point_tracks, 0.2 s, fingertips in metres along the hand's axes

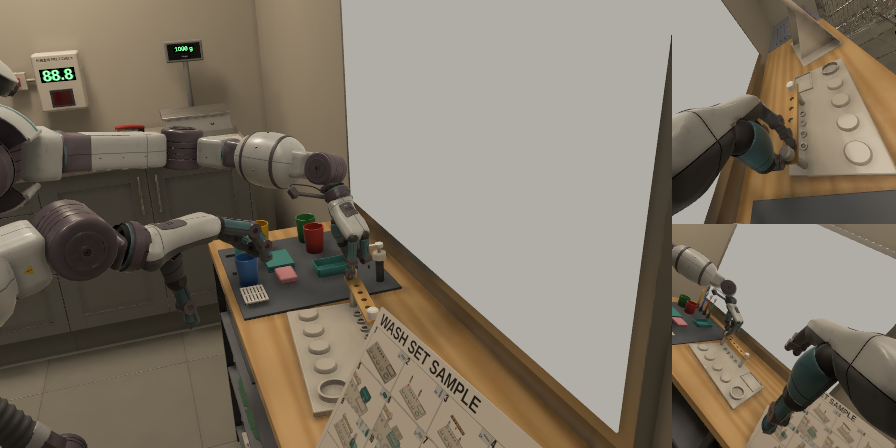R -168 88 941, 39 69 61, 64 -68 36, 119, tips 21 -14 152, 30 130 154, 6 130 155. L 38 107 1506, 7 93 35, -56 -26 79, 0, tips 5 -44 153, 38 -71 155, 9 -55 87. Base. Camera 762, -5 -93 -36
0: (180.4, 226.8, 0.868)
1: (190.2, 315.4, 0.916)
2: (255.1, 249.6, 0.966)
3 thumb: (0.021, -0.014, 0.152)
4 index: (0.030, 0.130, 0.154)
5 middle: (0.006, 0.130, 0.155)
10: (347.5, 220.9, 1.464)
11: (348.3, 266.0, 1.514)
12: (353.1, 268.6, 1.498)
13 thumb: (0.005, -0.044, 0.153)
14 index: (0.038, -0.071, 0.155)
15 middle: (0.009, -0.055, 0.087)
base: (0.000, 0.000, 0.000)

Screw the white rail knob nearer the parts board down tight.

0: (180.9, 227.2, 0.869)
1: (190.7, 315.7, 0.916)
2: (255.5, 249.9, 0.967)
10: (348.0, 221.1, 1.464)
11: (348.4, 265.9, 1.516)
12: (354.1, 269.0, 1.497)
13 thumb: (0.005, -0.040, 0.153)
14 index: (0.039, -0.076, 0.155)
